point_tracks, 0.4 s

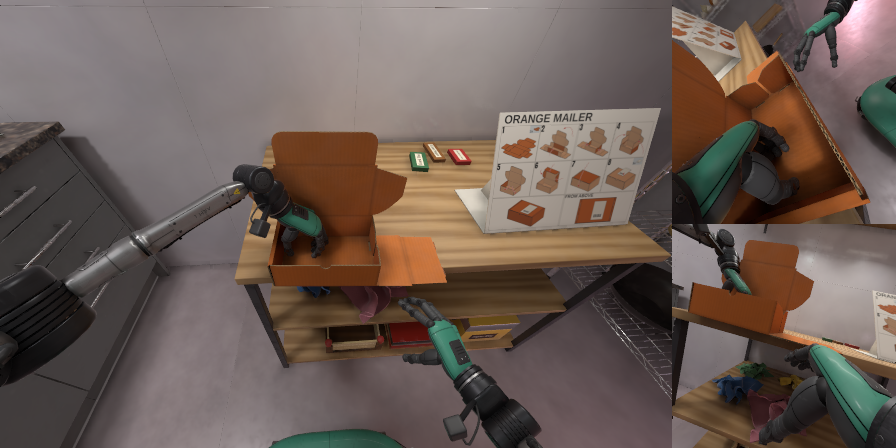R 157 238 566, -52 12 84, -1 -99 13, 96, tips 15 -12 123, 21 106 124, 4 106 126, -13 106 121, -28 105 102. L -80 67 609, -16 70 69, -98 -3 -21, 40, tips 15 -19 125, 21 -74 125, 4 -74 125, -12 -75 122, -28 -76 109. Base. Head -4 38. Camera 1286, 1 -70 -72
0: (454.4, 344.4, 0.464)
1: (406.3, 356.6, 0.558)
2: (403.7, 302.3, 0.573)
3: (0.015, -0.012, 0.123)
4: (0.021, 0.106, 0.124)
5: (0.004, 0.106, 0.126)
6: (-0.013, 0.106, 0.121)
7: (-0.028, 0.105, 0.102)
10: (306.1, 214.8, 0.526)
11: (289.2, 250.8, 0.603)
12: (314.2, 250.9, 0.615)
13: (0.015, -0.019, 0.125)
14: (0.021, -0.074, 0.125)
15: (0.004, -0.074, 0.125)
16: (-0.012, -0.075, 0.122)
17: (-0.028, -0.076, 0.109)
base: (0.000, 0.000, 0.000)
head: (-0.069, 0.664)

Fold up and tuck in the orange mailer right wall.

0: (449.0, 327.2, 0.488)
1: (403.8, 342.1, 0.581)
2: (401.3, 290.3, 0.597)
5: (0.004, 0.106, 0.125)
6: (-0.013, 0.107, 0.121)
7: (-0.028, 0.104, 0.103)
10: (307.3, 219.3, 0.535)
11: (287.4, 254.0, 0.610)
12: (315.7, 254.4, 0.625)
13: (0.015, -0.020, 0.125)
14: (0.020, -0.091, 0.125)
17: (-0.028, -0.077, 0.109)
